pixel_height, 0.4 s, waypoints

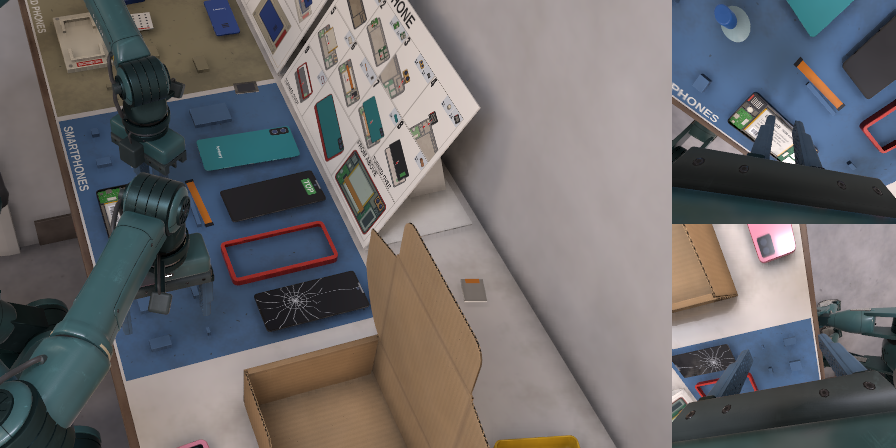R -144 1018 735, 0 100 -1, -94 0 -34, 92. L -206 1095 1038, -1 100 0, 80 0 -60, 25. Base. Camera 1151, 6 75 66, 100 -8 0

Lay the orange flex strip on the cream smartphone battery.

R165313133 L175172056501427501497 B500500500
